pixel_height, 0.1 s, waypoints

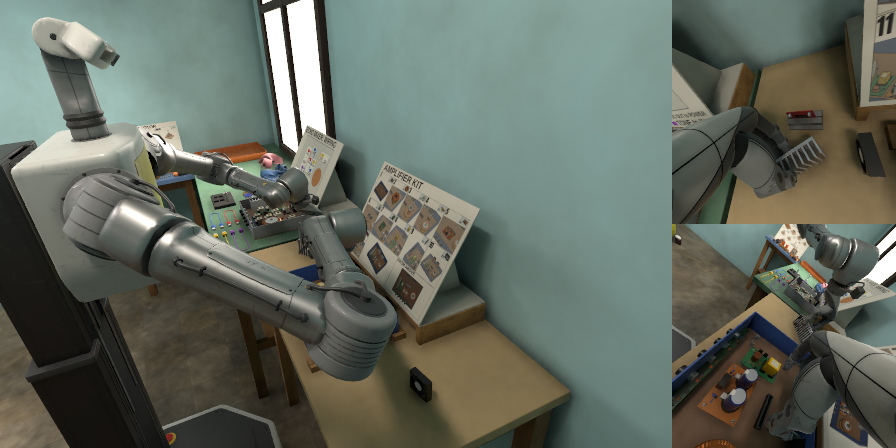R -57 584 849, 3 100 1, -37 0 93, 48, tips 11 7 134, 16 95 135, 7 47 80, -11 43 71. L -132 629 1151, -16 95 -26, -50 -31 -81, 22, tips 15 -31 134, 25 -69 136, 7 -69 135, -11 -44 69. Base. Camera 684, -4 44 90, 100 8 0

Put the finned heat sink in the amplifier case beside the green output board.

R349294099500495497501t500500500i500500500m500500499r500500499 L312241056499501499484t503472489i498517494m499516493r500500496 B500500500
